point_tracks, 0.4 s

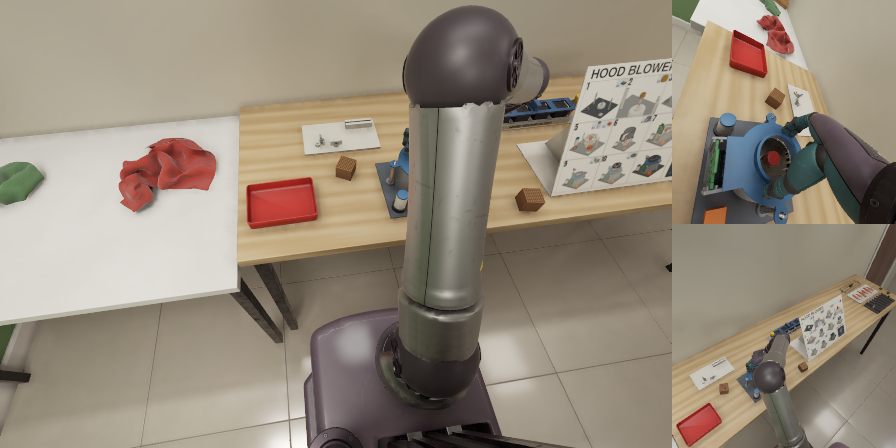R 221 -168 730, 0 53 85, -92 -32 21, 85, tips 15 -3 125, 23 97 126, 6 98 126, -10 41 60, -22 40 55. Base. Camera 646, 0 -52 -86
0: (442.1, 110.8, 0.628)
1: (449.3, 159.1, 0.719)
2: (405.9, 146.9, 0.740)
3: (0.015, -0.003, 0.125)
4: (0.023, 0.097, 0.126)
5: (0.006, 0.098, 0.126)
6: (-0.010, 0.041, 0.060)
7: (-0.022, 0.040, 0.055)
base: (0.000, 0.000, 0.000)

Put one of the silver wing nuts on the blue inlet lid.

0: (411.7, 87.5, 0.624)
1: (412.6, 139.7, 0.715)
2: (387.8, 125.6, 0.739)
3: (0.015, 0.015, 0.124)
4: (0.024, 0.077, 0.125)
5: (0.007, 0.077, 0.126)
6: (-0.010, 0.040, 0.066)
7: (-0.021, 0.040, 0.058)
